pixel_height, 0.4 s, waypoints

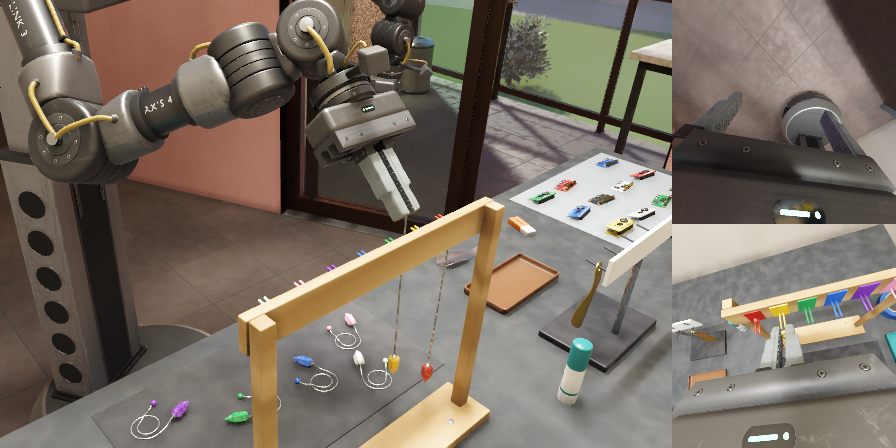R 83 310 590, 49 70 -53, -74 0 -68, 6. L 138 529 1418, 0 100 0, -26 0 -97, 110. Base. Camera 609, 2 49 87, 100 -4 0

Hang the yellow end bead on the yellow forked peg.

R414212299500500500494 L384124080
